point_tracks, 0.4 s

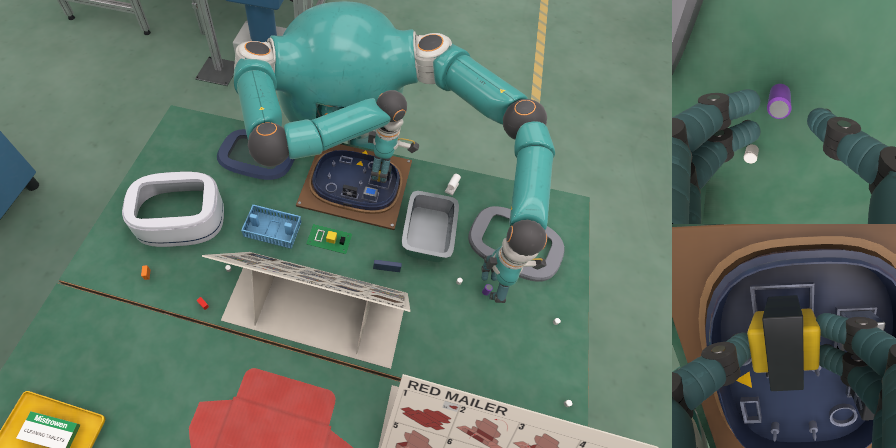R 127 -152 1296, -1 52 86, -27 82 -50, 38, tips 0 -27 145, 12 28 147, -12 28 146. L 375 147 1136, -1 51 86, -3 86 -51, 31, tips 0 24 146, 12 -24 147, -12 -24 147. Base. Camera 1100, 0 -52 -86
0: (385.6, 138.4, 1.193)
1: (383.4, 159.7, 1.310)
2: (378.8, 175.9, 1.281)
3: (0.000, -0.027, 0.145)
4: (0.012, 0.028, 0.147)
5: (-0.012, 0.028, 0.146)
10: (506.9, 262.2, 1.033)
11: (492.2, 294.1, 1.123)
12: (489.2, 274.6, 1.149)
13: (0.000, 0.024, 0.146)
14: (0.012, -0.024, 0.147)
15: (-0.012, -0.024, 0.147)
base: (0.000, 0.000, 0.000)

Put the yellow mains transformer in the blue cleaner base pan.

0: (384.9, 140.0, 1.199)
1: (382.6, 163.0, 1.312)
2: (379.1, 175.2, 1.290)
3: (0.000, -0.007, 0.137)
4: (0.012, 0.010, 0.142)
5: (-0.012, 0.012, 0.142)
10: (506.7, 262.2, 1.033)
11: (492.1, 294.1, 1.123)
12: (489.1, 274.5, 1.149)
